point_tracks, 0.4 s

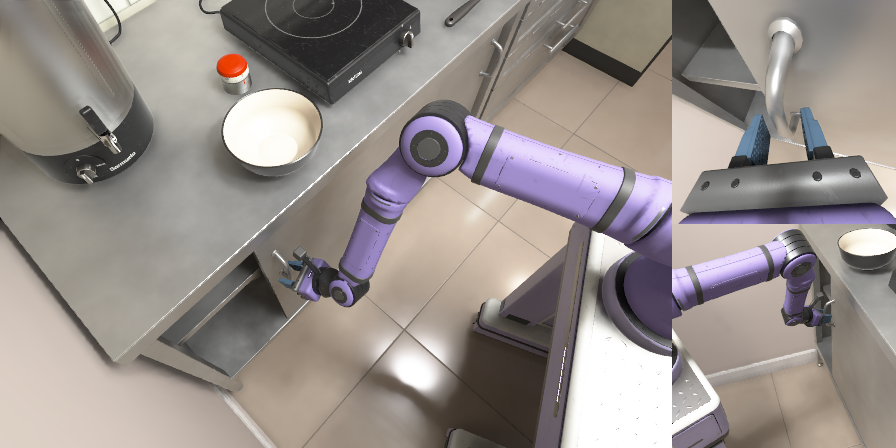R -117 131 1090, -78 -7 62, 39 -83 40, 40. Camera 1714, -2 -45 -89
0: (325.4, 280.8, 1.016)
1: (284.4, 284.0, 1.077)
2: (294.5, 263.6, 1.102)

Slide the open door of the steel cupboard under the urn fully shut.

0: (322.7, 279.5, 1.017)
1: (282.0, 282.7, 1.079)
2: (292.1, 262.4, 1.104)
